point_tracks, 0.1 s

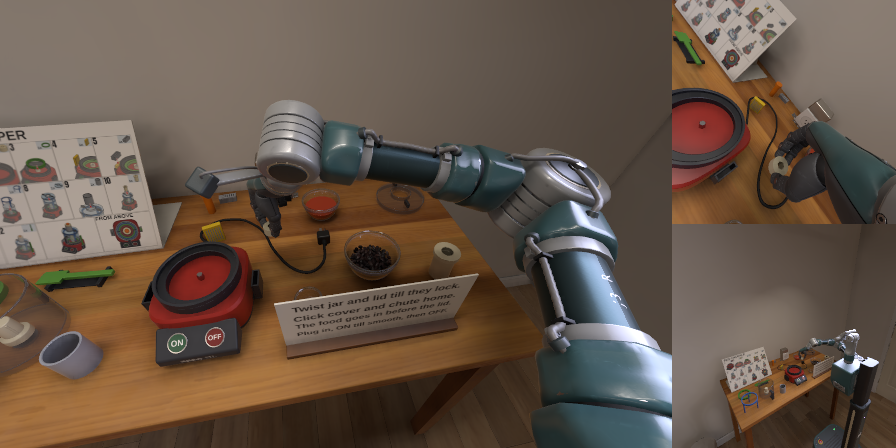R -119 2 486, -1 74 67, -53 -57 63, 17, tips 16 30 124, 25 63 126, 6 61 125, -10 43 56, -22 42 51. Base. Camera 484, 0 -74 -67
0: (258.3, 166.5, 0.405)
1: (274.6, 229.7, 0.474)
2: (267.0, 218.3, 0.497)
3: (0.016, 0.030, 0.124)
4: (0.025, 0.063, 0.126)
5: (0.006, 0.061, 0.125)
6: (-0.010, 0.043, 0.056)
7: (-0.022, 0.042, 0.051)
base: (0.000, 0.000, 0.000)

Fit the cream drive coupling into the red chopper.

0: (219.0, 180.8, 0.392)
1: (240.4, 241.0, 0.466)
2: (236.3, 233.7, 0.479)
3: (0.019, 0.049, 0.118)
4: (0.022, 0.051, 0.122)
5: (0.006, 0.053, 0.122)
